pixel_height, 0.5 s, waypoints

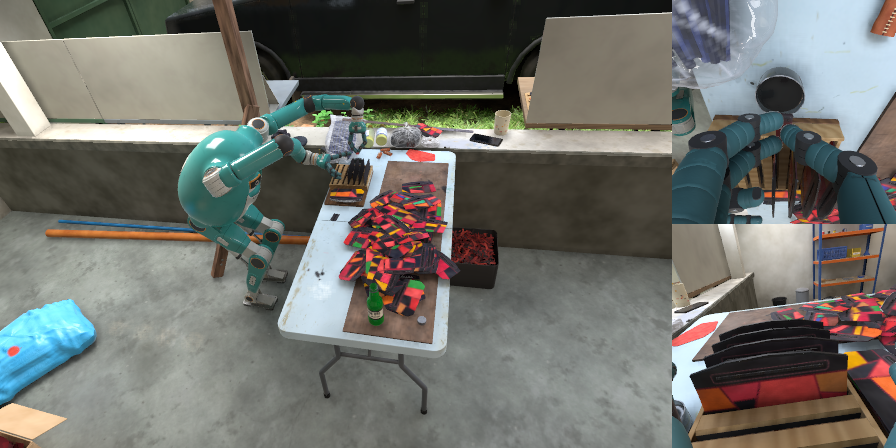R -85 1205 1807, 95 13 -28, -29 5 -95, 126, tips 0 -95 133, 12 93 134, -12 93 134. L -23 1220 1960, -7 94 -33, 97 -1 -23, 0, tips 0 6 144, 12 -9 146, -12 -9 146. Base. Camera 1312, -7 66 75, 99 11 0

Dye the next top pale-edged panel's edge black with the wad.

R340165152561555538500t500500500i500501499m500500500 L357149092500500500501t500477486i500518491m500518491 B500500500
